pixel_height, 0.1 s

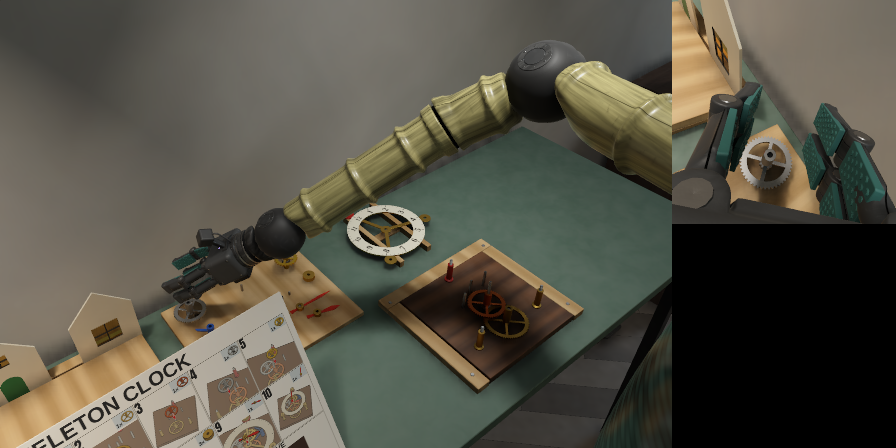R -305 798 805, -84 54 9, 10 0 99, 50. Base. Camera 918, -2 64 77, 100 3 0

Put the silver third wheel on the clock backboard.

R183283103500500501500 B500500500
